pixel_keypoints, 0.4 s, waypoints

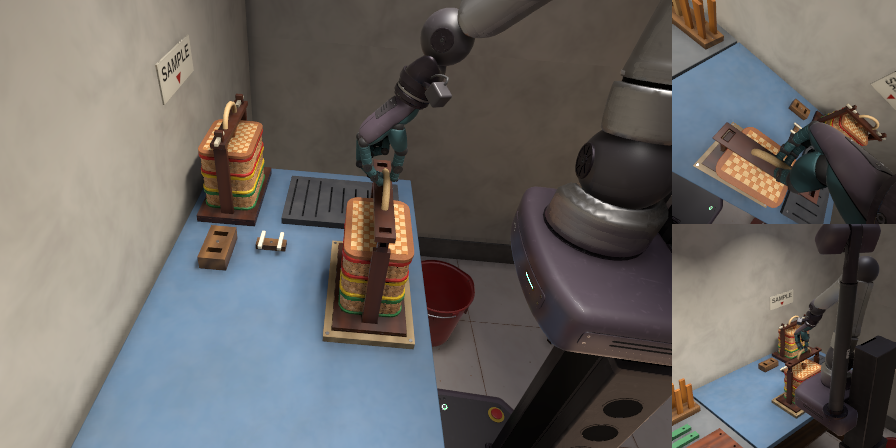R 88 -83 765, 20 77 61, -98 13 16, 9, tips 14 37 125, 21 61 126, 3 60 125, -10 40 66, -21 39 60. Base. Camera 717, 6 -77 -63

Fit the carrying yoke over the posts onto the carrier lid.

R538354524553445523543447521t499507498i500497499m500496498r500500500l500500500
